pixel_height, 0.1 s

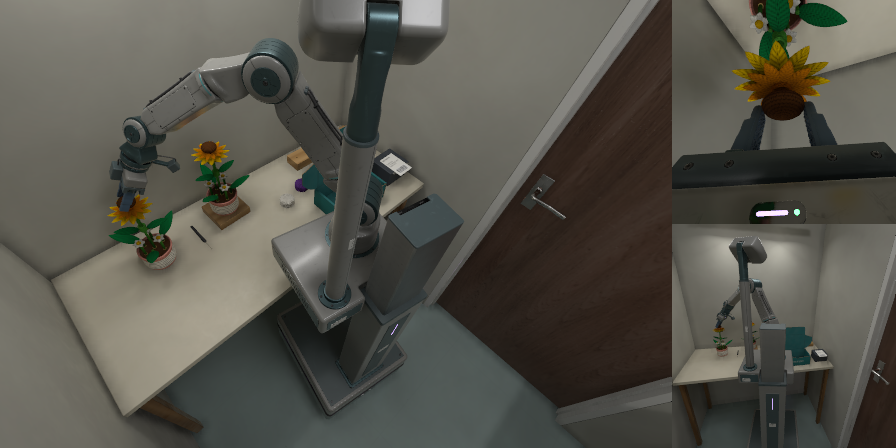R -512 718 595, -47 85 -24, 46 0 -89, 44. Base. Camera 1019, 6 79 61, 100 -8 0

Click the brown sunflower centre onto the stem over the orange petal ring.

R123200297500500500490 B500500500
